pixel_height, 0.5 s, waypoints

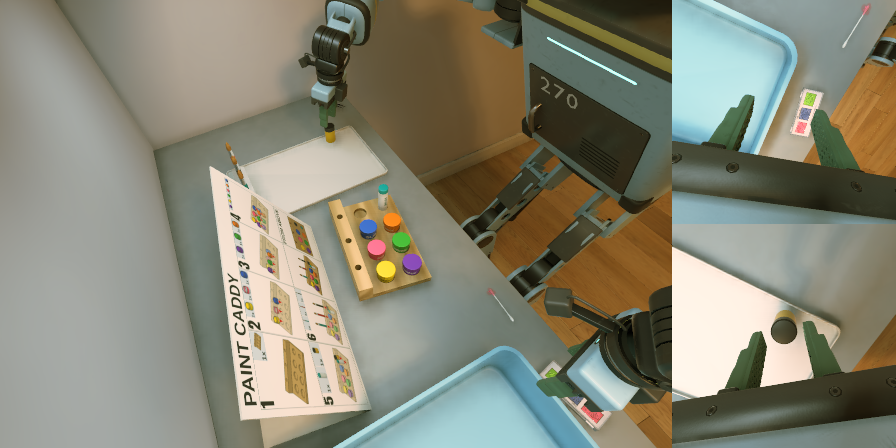R -72 600 817, -13 99 6, 44 1 90, 39. L 266 514 117, -8 99 11, 80 -1 60, 60. Base. Camera 683, -7 80 59, 100 8 0

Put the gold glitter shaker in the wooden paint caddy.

R329130039501499500500 L563369170500500500500 B500500500
